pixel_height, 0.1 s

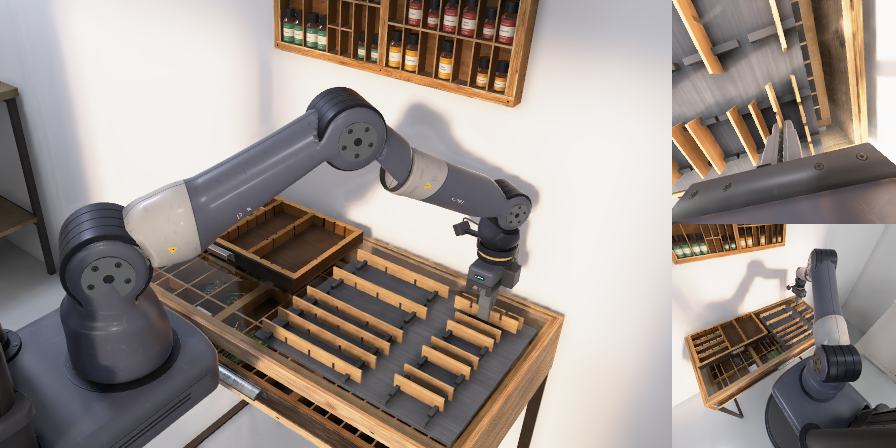R 294 741 947, 1 100 0, 60 0 80, 3. Base. Camera 780, 1 51 86, 100 -3 0

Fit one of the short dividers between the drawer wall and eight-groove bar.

R482299061500500500497 B500500500
